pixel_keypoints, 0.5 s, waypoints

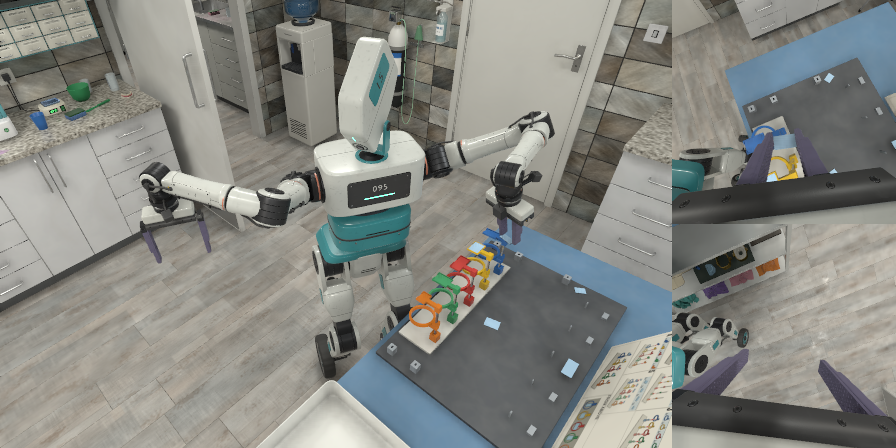R -437 82 1253, 5 77 64, -96 21 -18, 128. L 517 34 1297, 30 62 72, 50 54 -67, 39. Base. Camera 1079, -5 -77 -64

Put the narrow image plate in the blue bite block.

R336493500 L659466530658503546653498523
